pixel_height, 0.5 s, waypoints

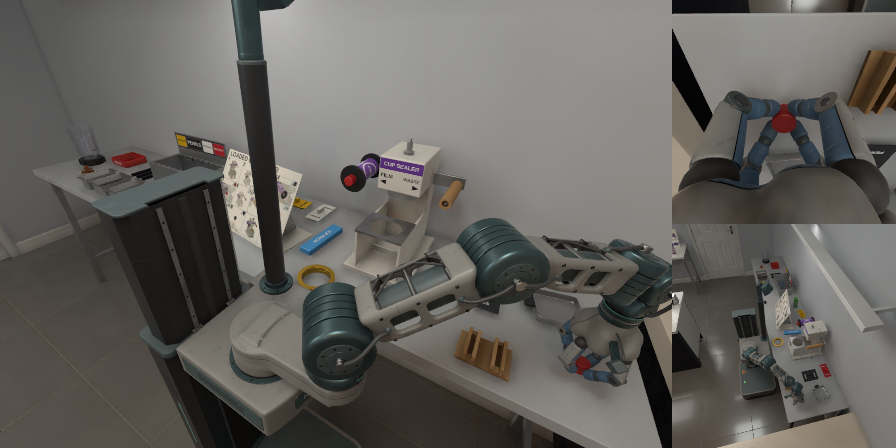R 535 580 396, 6 100 6, -24 -5 97, 23, tips 0 -20 155, 20 0 156, 0 21 156, -22 0 156. Base. Camera 647, 1 52 86, 100 -2 0

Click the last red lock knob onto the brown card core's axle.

R519298130554500462485t500533477i452500458m500452459r546500460 B500500500
